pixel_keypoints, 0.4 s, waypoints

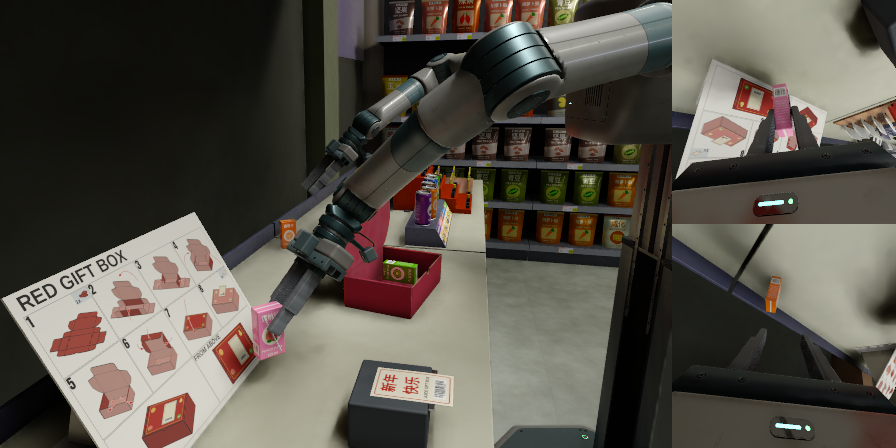R -80 -111 1539, -67 74 -3, 36 29 -89, 64. L -108 166 852, -56 81 -16, 54 21 -81, 29. Base. Camera 499, -1 -96 -27

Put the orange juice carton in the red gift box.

R492448542459477536465485536 L476558500441652503430638497 B500500500
